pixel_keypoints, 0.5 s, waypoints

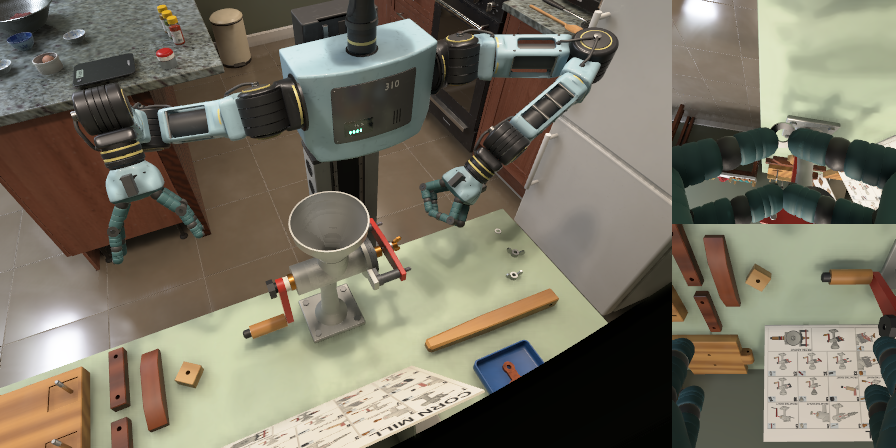R -301 27 711, 23 91 34, 93 -31 21, 112, tips 19 -66 131, 19 66 131, -19 66 131, -19 -66 131. L 207 -14 934, -61 67 41, 46 73 -50, 4, tips 19 10 109, 19 -11 110, -19 -7 108, -19 6 108. Base. Camera 832, -5 -65 -76

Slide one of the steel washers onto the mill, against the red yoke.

R295422500283541500362504500t500500500i500500500m500500500r500500500 L602459498553490419549482418t500497498i500505497m500502499r500498499 B500500500
